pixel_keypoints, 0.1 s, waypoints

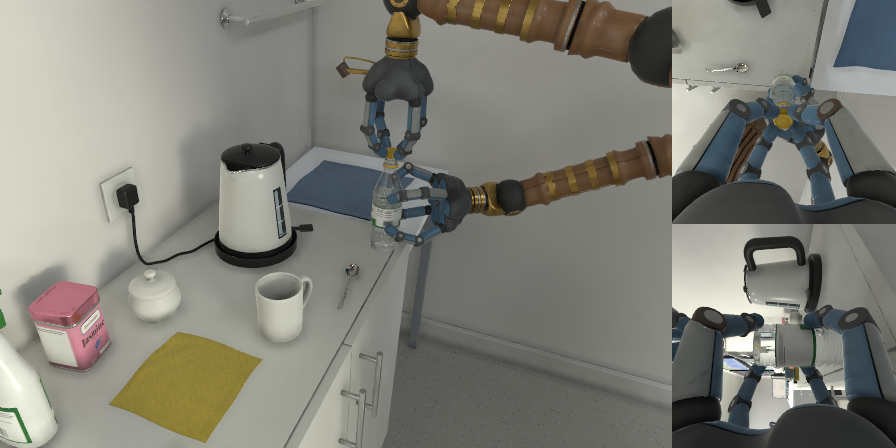R 114 -38 1081, -98 7 -18, 11 97 -23, 81, tips 0 -51 178, 52 -1 178, -2 49 178, -50 -1 178. L 113 -154 1013, -3 86 51, -47 -46 75, 24, tips 0 21 178, 22 0 178, 0 -23 179, -22 0 178. Camera 619, 3 -86 -51

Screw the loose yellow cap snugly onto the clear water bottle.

R604468501548445500554502503t500515495i483507495m507483495r521490492 L559302504550386498558394509t500476485i468500478m500537475r535498477
